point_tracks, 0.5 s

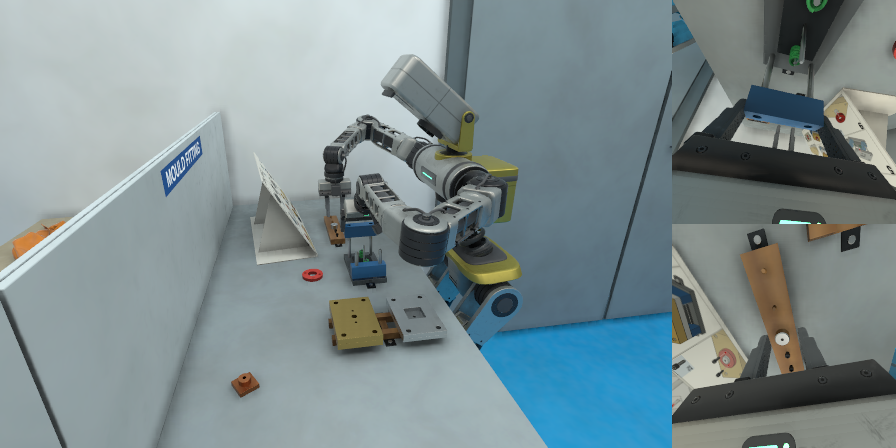R -3 -40 1399, 2 92 38, 99 -7 11, 39. L 72 6 1164, -7 48 87, -99 7 -12, 96. Base. Camera 568, -3 -92 -38
0: (333.4, 179.4, 1.353)
1: (326.0, 212.3, 1.396)
2: (342.3, 211.2, 1.402)
10: (364.6, 203.8, 1.059)
11: (339.9, 226.3, 1.157)
12: (378.1, 223.5, 1.171)
base: (0.000, 0.000, 0.000)

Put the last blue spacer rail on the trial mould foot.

0: (333.3, 179.4, 1.353)
1: (326.0, 212.3, 1.396)
2: (342.3, 211.2, 1.402)
10: (364.6, 219.8, 1.076)
11: (341.9, 240.5, 1.175)
12: (376.3, 237.8, 1.188)
